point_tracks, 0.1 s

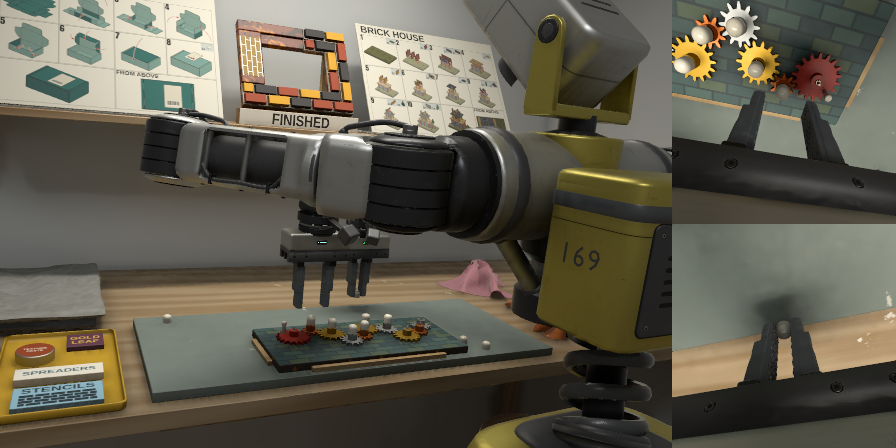R 43 138 1200, -8 98 18, -91 0 -42, 14. L -42 130 987, -9 98 18, -91 0 -42, 38. Base. Camera 404, 9 -98 -18
0: (361.0, 232.8, 1.178)
1: (362.9, 288.7, 1.207)
2: (348.3, 289.4, 1.192)
10: (316.2, 230.2, 0.965)
11: (294.5, 299.5, 0.975)
12: (325.9, 297.8, 0.999)
base: (0.000, 0.000, 0.000)

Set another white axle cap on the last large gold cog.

0: (368.6, 223.0, 1.147)
1: (367.3, 280.8, 1.173)
2: (358.5, 281.2, 1.165)
10: (298.5, 226.6, 0.968)
11: (277.4, 296.0, 0.977)
12: (308.4, 293.9, 1.004)
